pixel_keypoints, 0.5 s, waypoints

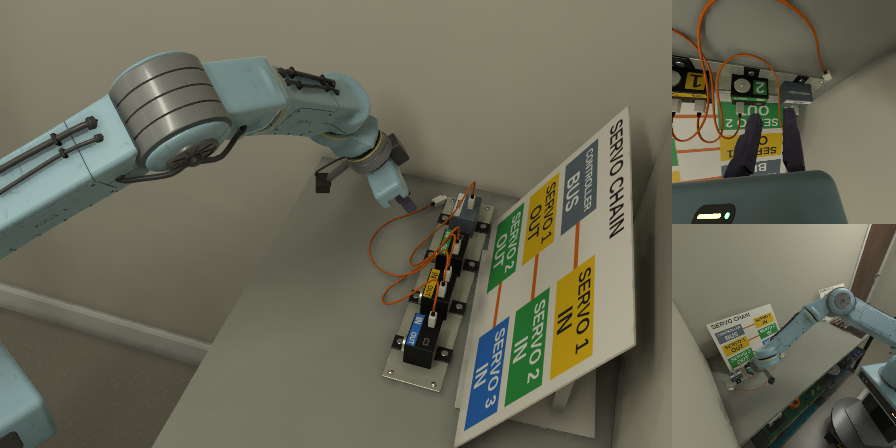R 102 -49 1149, 55 56 62, -19 -64 74, 25. Camera 855, -1 -73 -69

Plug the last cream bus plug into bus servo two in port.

R552365554587437569572414563
